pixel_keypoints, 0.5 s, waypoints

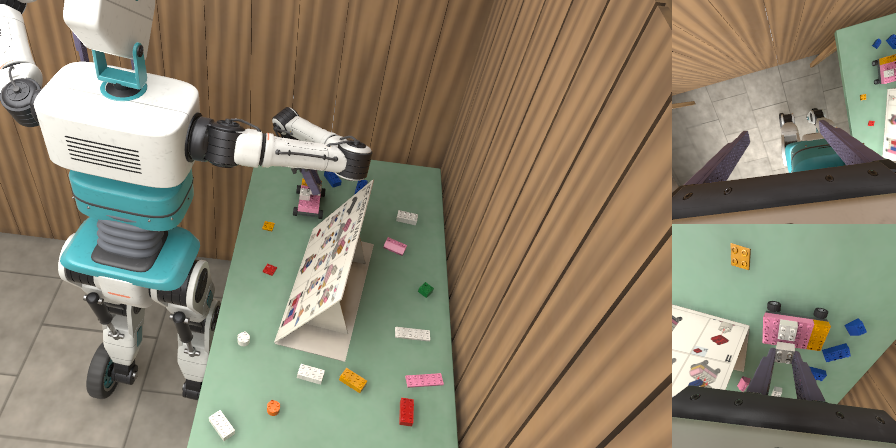R -60 -115 1920, 30 66 69, 7 -73 68, 30. L -587 -413 1632, -11 67 74, 98 21 -5, 128. Base. Camera 2182, 11 -67 -74

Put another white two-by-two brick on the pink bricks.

R466403504480449509480442498 L268200500 B500500500
